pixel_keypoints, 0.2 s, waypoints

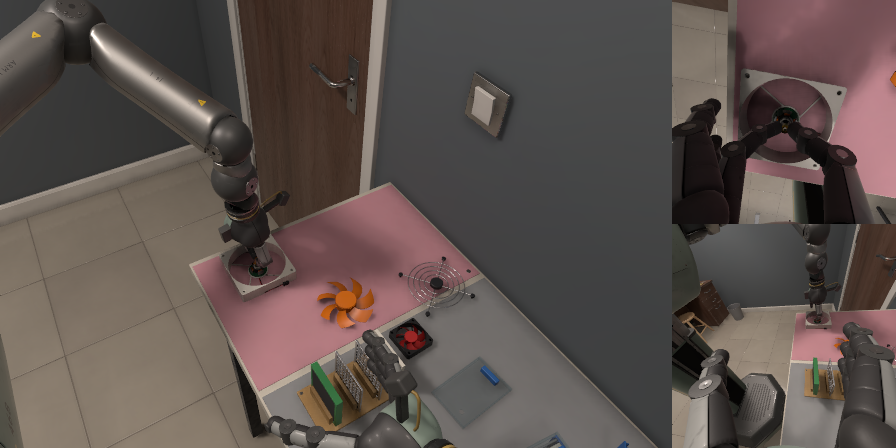R -6 192 603, -65 -28 71, 75 -42 52, 126, tips 0 -75 145, 23 74 147, 0 74 147, -23 74 147. L -160 65 1043, 3 60 80, 60 63 -50, 4, tips 0 13 144, 23 -77 145, 0 -9 146, -23 -82 144. Camera 846, 2 -69 -72

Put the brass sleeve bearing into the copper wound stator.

R570833500 L411495503423553505418544502t500492497i500500500m500512494r500500500
